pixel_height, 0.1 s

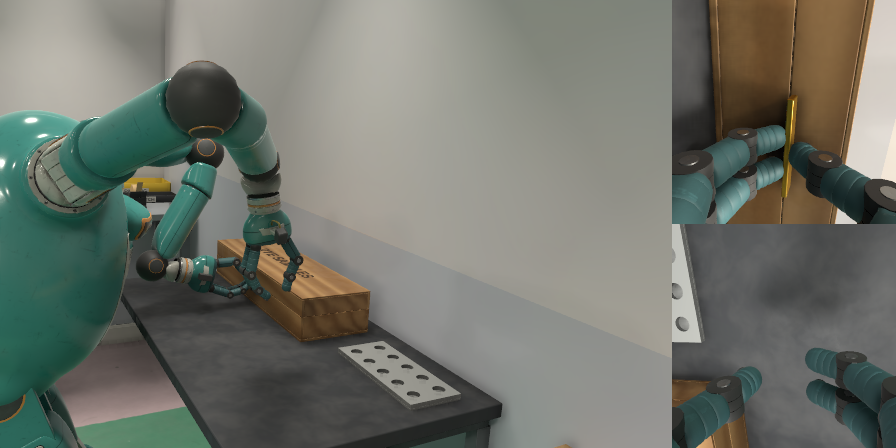R -93 340 1087, 15 98 9, -86 17 -47, 28, tips 0 -23 146, 12 22 147, -12 22 147. L -198 447 1465, 86 24 46, 20 -97 12, 1, tips 0 11 145, 12 -7 147, -12 -7 147. Base. Camera 508, 1 19 98, 100 -6 0

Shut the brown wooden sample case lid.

R274285168500500500501t500500500i500500500m500501500 L244278064500500500505t500503500i500497500m500497500 B500500500
